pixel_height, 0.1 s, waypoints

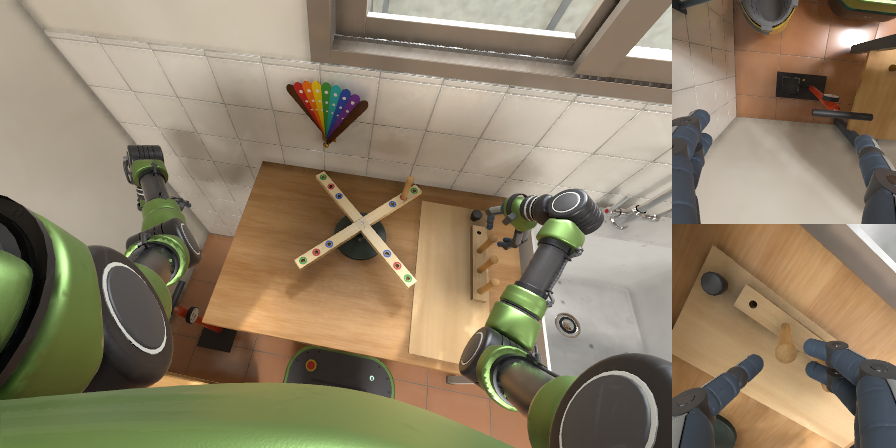R 446 758 370, 0 100 0, 50 0 -86, 37, tips 0 -28 145, 12 26 146, -12 27 146. L -505 844 447, 0 100 0, -19 0 -98, 126, tips 0 75 145, 12 -74 147, -12 -74 147. Camera 908, 0 88 47, 100 0 0

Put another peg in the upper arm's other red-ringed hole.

R492237120500500500493t500504500i500495500m500496500 L174222063500500500500
